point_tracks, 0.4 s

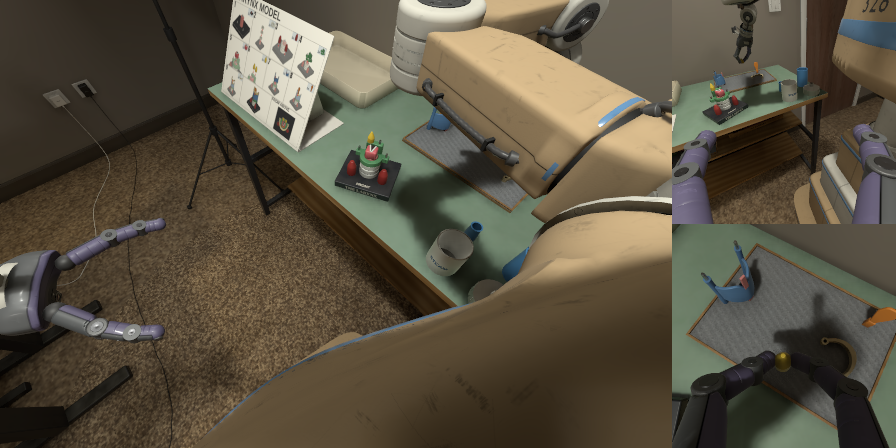R 362 -239 652, 18 4 98, 94 29 -18, 11, tips 0 -15 145, 0 12 146. L -233 63 346, 92 -9 39, 29 83 -48, 126, tips 0 75 146, 0 -74 147. Base. Camera 568, 0 -54 -84
0: (509.4, 98.3, 0.534)
1: (480.1, 121.6, 0.655)
2: (493.6, 124.4, 0.649)
3: (0.000, -0.015, 0.145)
4: (0.000, 0.012, 0.146)
10: (22.3, 290.6, 0.299)
11: (149.2, 331.4, 0.311)
12: (153.1, 224.6, 0.381)
13: (0.000, 0.075, 0.146)
14: (0.000, -0.074, 0.147)
base: (0.000, 0.000, 0.000)

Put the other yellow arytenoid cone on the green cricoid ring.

0: (472.6, 103.0, 0.524)
1: (441.0, 125.3, 0.644)
2: (449.4, 125.1, 0.644)
3: (0.000, -0.002, 0.140)
4: (0.000, -0.005, 0.138)
10: (22.2, 291.1, 0.299)
11: (149.0, 331.8, 0.311)
12: (153.0, 225.0, 0.381)
